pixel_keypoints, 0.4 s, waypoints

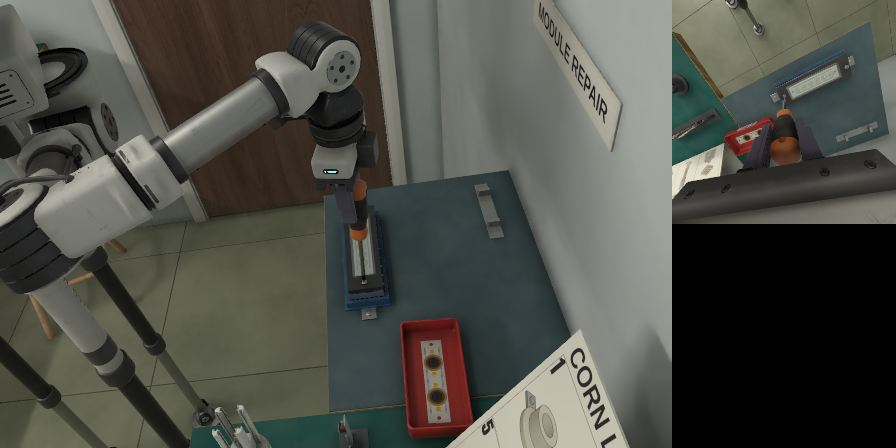R 21 -27 799, 15 70 70, 19 -71 67, 31. Camera 759, -16 -70 -70

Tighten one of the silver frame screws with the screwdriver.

R501365502513485506516454498
